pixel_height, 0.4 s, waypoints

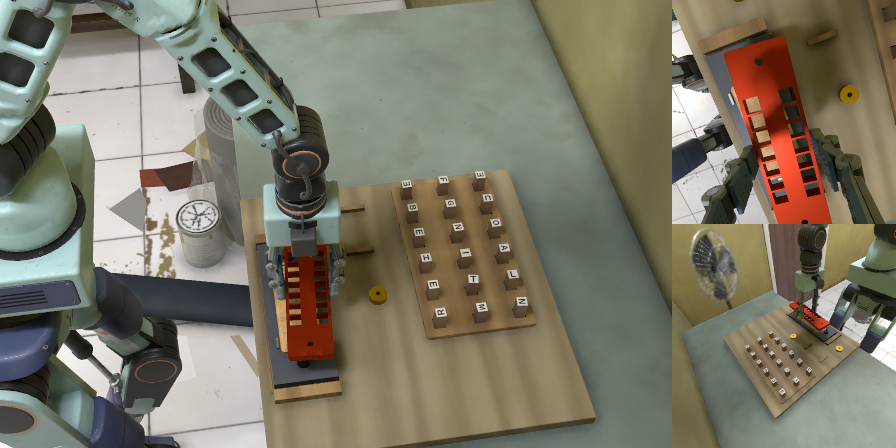R -45 1056 740, 1 100 0, 100 -1 6, 61. Base. Camera 1162, 0 78 62, 100 0 0

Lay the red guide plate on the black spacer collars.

R293277107500491501490
